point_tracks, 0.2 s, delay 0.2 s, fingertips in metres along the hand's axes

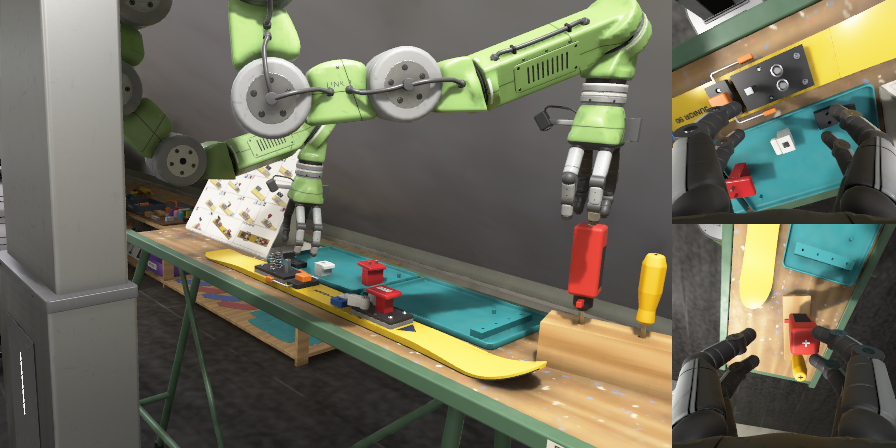R 364 -21 857, -6 98 20, 55 -13 82, 61, tips 18 -38 146, 18 39 146, -18 39 146, -18 -39 146. L -82 42 1309, -14 97 18, -30 -22 93, 98, tips 18 58 147, 18 -56 147, -18 -56 147, -18 55 147. Base. Camera 1249, 4 -98 -20
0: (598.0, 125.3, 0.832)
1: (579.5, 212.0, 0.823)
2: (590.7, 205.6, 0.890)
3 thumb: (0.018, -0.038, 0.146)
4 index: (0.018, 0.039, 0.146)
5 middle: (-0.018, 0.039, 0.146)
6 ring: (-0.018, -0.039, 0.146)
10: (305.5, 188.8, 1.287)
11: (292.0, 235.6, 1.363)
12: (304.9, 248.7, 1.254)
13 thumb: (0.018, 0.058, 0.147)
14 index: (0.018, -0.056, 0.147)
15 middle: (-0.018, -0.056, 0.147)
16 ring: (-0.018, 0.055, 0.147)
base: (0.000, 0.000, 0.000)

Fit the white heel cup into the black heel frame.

0: (598.0, 125.4, 0.832)
1: (579.5, 212.0, 0.823)
2: (590.7, 205.6, 0.890)
3 thumb: (0.018, -0.039, 0.146)
10: (320.2, 189.7, 1.288)
11: (324.9, 238.5, 1.356)
12: (307.6, 247.0, 1.274)
13 thumb: (0.018, 0.047, 0.147)
14 index: (0.018, -0.037, 0.147)
15 middle: (-0.018, -0.038, 0.147)
16 ring: (-0.018, 0.036, 0.147)
